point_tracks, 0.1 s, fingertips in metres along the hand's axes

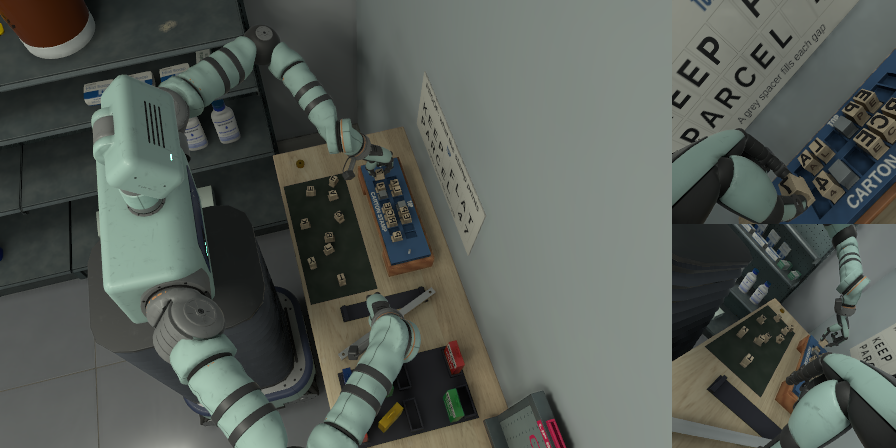R 84 202 1178, 4 45 89, -16 -88 45, 60, tips 13 -11 103, 13 88 104, 5 36 63. L 113 -133 1419, 4 45 89, -97 22 -7, 7, tips 13 -26 104, 14 -52 105, 6 -38 53. Base. Camera 1321, -4 -45 -89
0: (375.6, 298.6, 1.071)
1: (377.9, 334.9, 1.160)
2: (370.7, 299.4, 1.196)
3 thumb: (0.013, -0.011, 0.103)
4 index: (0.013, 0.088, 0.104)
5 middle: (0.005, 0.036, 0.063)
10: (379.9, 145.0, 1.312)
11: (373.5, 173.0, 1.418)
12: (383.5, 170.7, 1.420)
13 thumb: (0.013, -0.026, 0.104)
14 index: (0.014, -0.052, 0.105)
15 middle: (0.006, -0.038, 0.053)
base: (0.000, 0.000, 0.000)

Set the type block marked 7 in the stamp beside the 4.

0: (375.7, 298.6, 1.071)
1: (378.0, 334.8, 1.160)
2: (370.8, 299.3, 1.196)
3 thumb: (0.013, -0.010, 0.103)
4 index: (0.014, 0.089, 0.104)
10: (380.0, 145.6, 1.313)
11: (374.9, 173.1, 1.419)
12: (382.3, 171.4, 1.421)
13 thumb: (0.014, -0.034, 0.101)
14 index: (0.015, -0.043, 0.102)
15 middle: (0.006, -0.037, 0.053)
